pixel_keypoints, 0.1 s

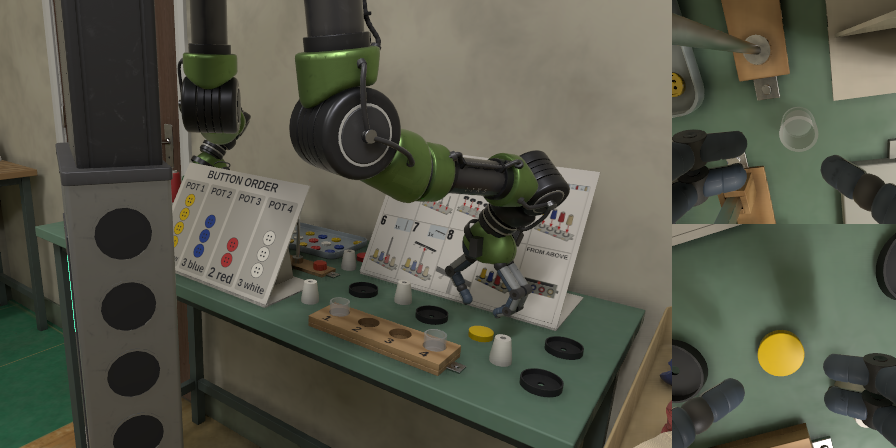R 249 144 916, 0 97 24, 67 18 -72, 49, tips 0 -33 130, 12 33 132, -12 32 131. L -307 -27 1361, 2 95 30, -78 20 -59, 45, tips 0 32 129, 12 -31 130, -12 -30 130. Base. Camera 429, 3 -96 -27

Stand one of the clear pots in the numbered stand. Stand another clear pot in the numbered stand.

R651523500628616502665636498t500500500i500500500m500500500 L370414497361488496385481496t500500500i500500500m500500500 B500500500
